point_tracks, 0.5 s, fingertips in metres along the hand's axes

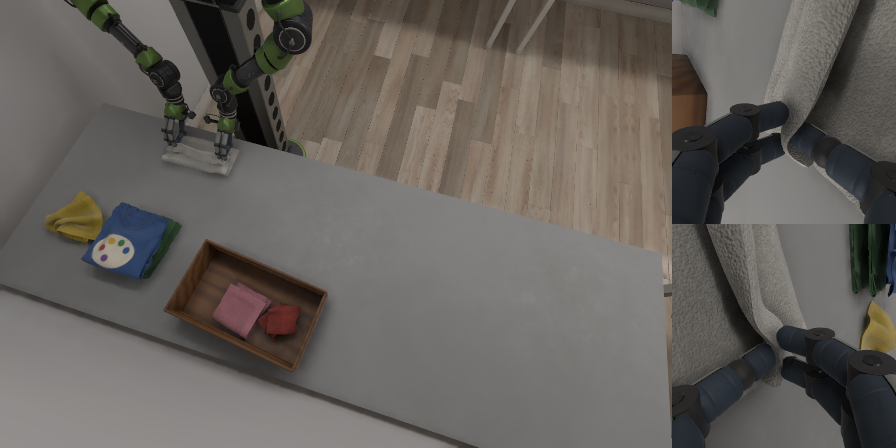R -616 -310 1185, -24 94 25, -25 19 -95, 0, tips 0 -13 145, 12 4 146, -12 3 147. L -421 -255 1166, -24 94 25, 5 -25 97, 0, tips 0 12 143, 12 -6 146, -12 -4 146. Base. Camera 1835, 1 -34 -94
0: (175.7, 108.4, 1.155)
1: (174.2, 141.2, 1.194)
2: (170.3, 140.9, 1.175)
3 thumb: (0.000, -0.013, 0.145)
4 index: (0.012, 0.004, 0.146)
5 middle: (-0.012, 0.003, 0.147)
10: (226.8, 121.7, 1.136)
11: (223.0, 154.5, 1.176)
12: (220.9, 154.6, 1.157)
13 thumb: (0.000, 0.012, 0.143)
14 index: (0.012, -0.006, 0.146)
15 middle: (-0.012, -0.004, 0.146)
base: (0.000, 0.000, 0.000)

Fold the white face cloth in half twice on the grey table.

0: (175.5, 107.3, 1.157)
1: (174.1, 140.1, 1.197)
2: (170.2, 139.8, 1.178)
3 thumb: (0.000, 0.013, 0.131)
4 index: (0.012, -0.016, 0.136)
5 middle: (-0.012, -0.018, 0.135)
10: (226.9, 121.6, 1.137)
11: (223.1, 154.3, 1.177)
12: (220.9, 154.5, 1.158)
13 thumb: (0.000, -0.009, 0.132)
14 index: (0.012, 0.014, 0.135)
15 middle: (-0.012, 0.016, 0.135)
base: (0.000, 0.000, 0.001)
